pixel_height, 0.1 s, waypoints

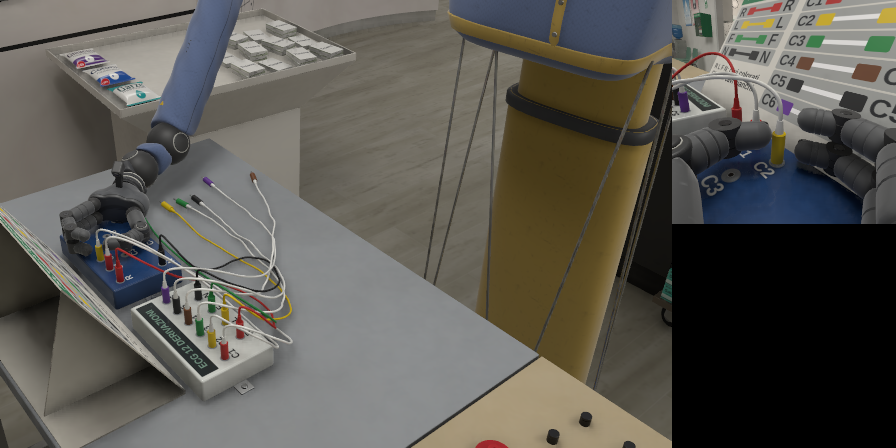R -389 762 1098, -7 3 -100, -100 -1 7, 20, tips 0 -22 159, 15 20 161, -15 21 160. Base. Camera 836, 2 54 84, 100 -3 0

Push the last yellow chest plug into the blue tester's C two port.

R094248073500500499495t500504500i500495500m500495500 B500501500
